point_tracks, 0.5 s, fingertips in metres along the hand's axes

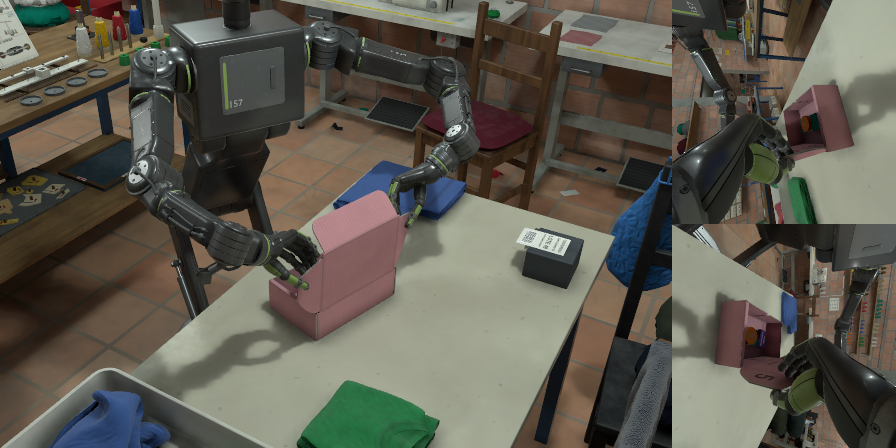R -64 104 1443, 67 62 42, 0 -56 83, 28, tips 15 25 124, 21 69 125, 4 68 126, -12 69 122, -28 72 109. L 149 -5 1634, -16 97 -19, 98 13 -17, 0, tips 15 -37 124, 22 -49 124, 5 -51 124, -13 -54 121, -28 -60 109. Base. Camera 1059, 2 -84 -54
0: (259.0, 238.7, 1.393)
1: (301.9, 283.7, 1.424)
2: (302.8, 268.4, 1.463)
3 thumb: (0.015, 0.025, 0.124)
4 index: (0.021, 0.069, 0.125)
5 middle: (0.004, 0.068, 0.126)
6 ring: (-0.012, 0.069, 0.122)
7 little: (-0.028, 0.072, 0.109)
10: (409.6, 169.3, 1.657)
11: (406.5, 221.4, 1.633)
12: (397.5, 220.3, 1.636)
13 thumb: (0.015, -0.037, 0.124)
14 index: (0.022, -0.049, 0.124)
15 middle: (0.005, -0.051, 0.124)
16 ring: (-0.013, -0.054, 0.121)
17 little: (-0.028, -0.060, 0.109)
base: (0.000, 0.000, 0.000)

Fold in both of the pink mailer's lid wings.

0: (259.8, 238.2, 1.401)
1: (302.4, 281.6, 1.434)
2: (303.3, 269.5, 1.466)
3 thumb: (0.015, 0.026, 0.124)
4 index: (0.021, 0.061, 0.125)
5 middle: (0.004, 0.056, 0.126)
6 ring: (-0.012, 0.068, 0.121)
7 little: (-0.028, 0.061, 0.110)
10: (409.8, 169.4, 1.657)
11: (406.7, 221.5, 1.632)
12: (397.8, 220.4, 1.636)
13 thumb: (0.022, -0.061, 0.114)
14 index: (0.019, -0.034, 0.116)
15 middle: (0.005, -0.043, 0.120)
16 ring: (-0.012, -0.054, 0.120)
